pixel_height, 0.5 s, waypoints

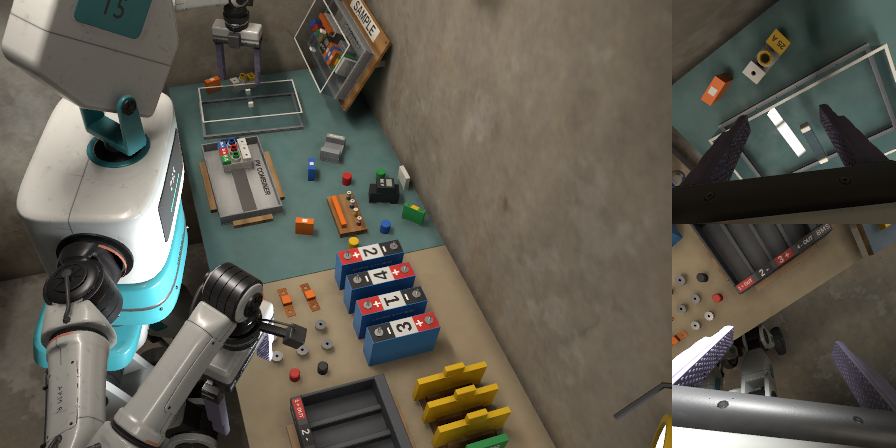R -94 919 467, 0 100 0, -40 0 -92, 128. L -216 1090 1527, 0 100 -1, 99 0 -14, 90. Base. Camera 1187, 4 75 66, 100 -6 0

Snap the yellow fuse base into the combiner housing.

R243387268 L241066080501422501500 B500500500
